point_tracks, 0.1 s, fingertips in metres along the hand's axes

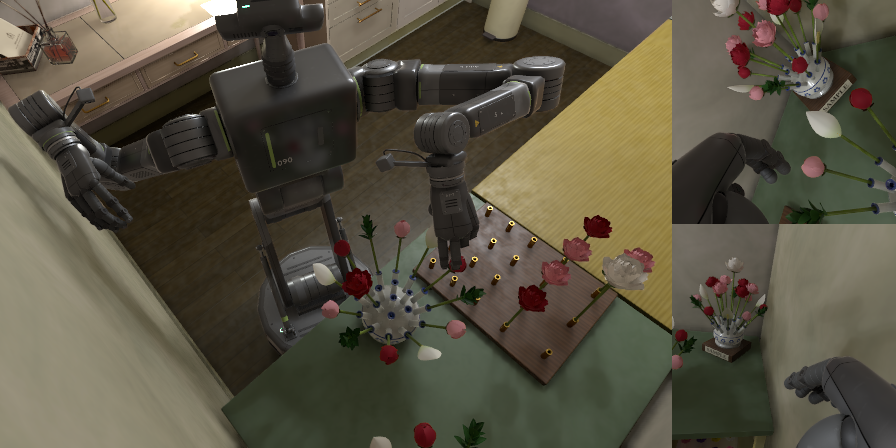R -420 -46 856, 54 53 65, 26 63 -73, 96, tips 15 -12 123, 21 106 124, 4 106 125, -13 107 122, -28 104 102. L 210 37 828, 20 51 84, -7 -84 53, 76, tips 15 -1 124, 24 -92 126, 6 -92 125, -10 -41 65, -22 -40 59. Base. Camera 1092, -3 -55 -83
0: (69.6, 162.8, 0.778)
1: (128.8, 183.7, 0.899)
2: (123.1, 218.1, 0.814)
3 thumb: (0.015, -0.012, 0.123)
4 index: (0.021, 0.106, 0.124)
5 middle: (0.004, 0.106, 0.125)
6 ring: (-0.013, 0.107, 0.122)
7 little: (-0.028, 0.104, 0.102)
10: (443.9, 208.8, 0.728)
11: (438.3, 221.1, 0.854)
12: (448.6, 263.9, 0.803)
13 thumb: (0.015, -0.001, 0.124)
14 index: (0.024, -0.092, 0.126)
15 middle: (0.006, -0.092, 0.125)
16 ring: (-0.010, -0.041, 0.065)
17 little: (-0.022, -0.040, 0.059)
base: (0.000, 0.000, 0.000)

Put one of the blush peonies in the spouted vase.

0: (69.9, 162.6, 0.778)
1: (129.0, 183.6, 0.898)
2: (123.4, 218.0, 0.814)
10: (478.0, 200.7, 0.730)
11: (464.6, 214.9, 0.856)
12: (480.7, 256.4, 0.804)
13 thumb: (0.016, -0.001, 0.124)
14 index: (0.024, -0.091, 0.126)
16 ring: (-0.010, -0.040, 0.065)
17 little: (-0.022, -0.040, 0.058)
